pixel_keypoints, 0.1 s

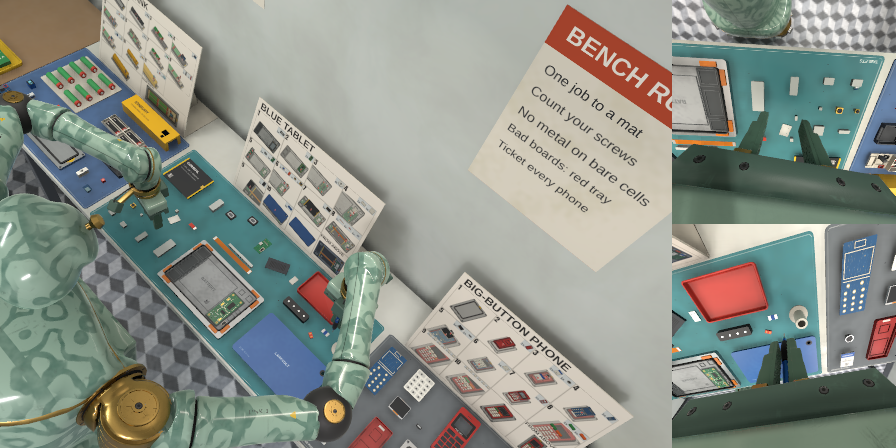R 7 221 1253, -26 61 75, 72 64 -27, 11. L -456 -18 1360, -15 53 84, -59 -73 35, 43. Base. Camera 1282, 15 -53 -84

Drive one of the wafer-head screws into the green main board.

R495579518481621512490626518 L311446500 B500500500
